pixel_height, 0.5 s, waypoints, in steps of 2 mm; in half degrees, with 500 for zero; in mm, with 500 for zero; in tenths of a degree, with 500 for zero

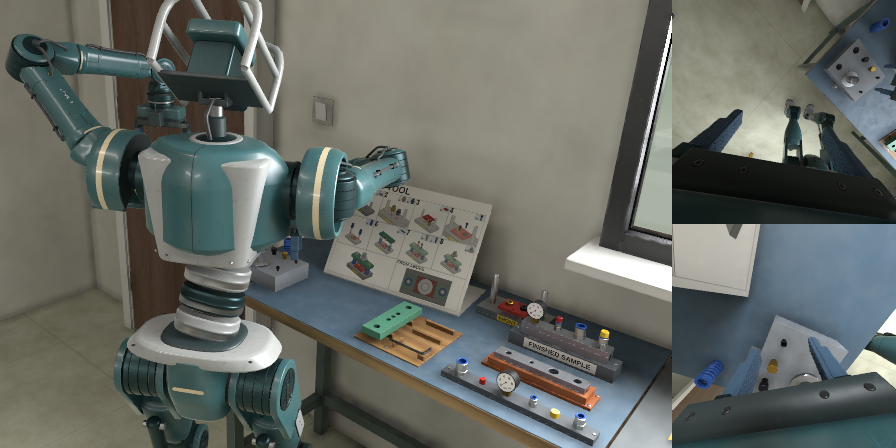R -78 714 1656, 0 100 -1, -7 -1 -100, 66. L -421 437 1606, 0 100 0, 98 0 -18, 110. Base. Camera 1597, 2 36 93, 100 -5 0

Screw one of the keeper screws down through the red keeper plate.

R295252438500500500460 L162152581 B500500500
